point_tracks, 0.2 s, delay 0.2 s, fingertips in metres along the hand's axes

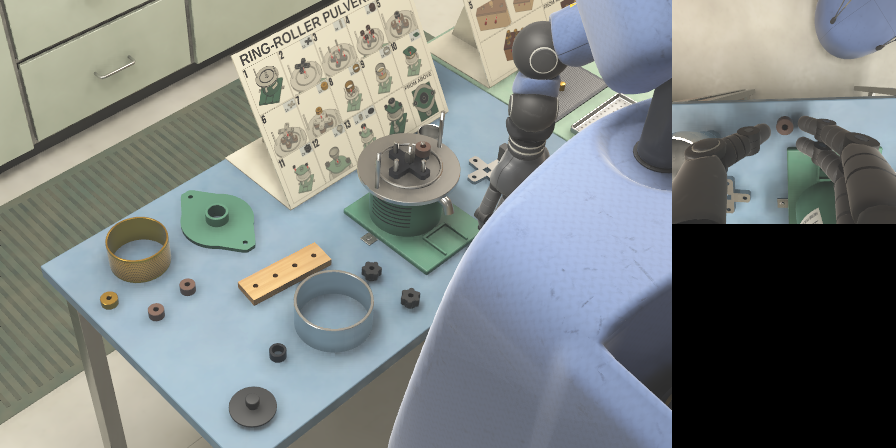R 305 2 1845, -1 70 72, -79 43 -44, 34, tips 0 -29 177, 15 27 178, -15 28 178. Base. Camera 1360, 1 -70 -71
0: (519.6, 173.6, 1.760)
1: (520.9, 217.2, 1.857)
2: (498.8, 230.6, 1.834)
3 thumb: (0.000, -0.029, 0.177)
4 index: (0.015, 0.027, 0.178)
5 middle: (-0.015, 0.028, 0.178)
base: (0.000, 0.000, 0.000)

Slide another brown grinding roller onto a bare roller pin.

0: (519.4, 177.6, 1.767)
1: (520.7, 220.9, 1.865)
2: (498.8, 234.5, 1.841)
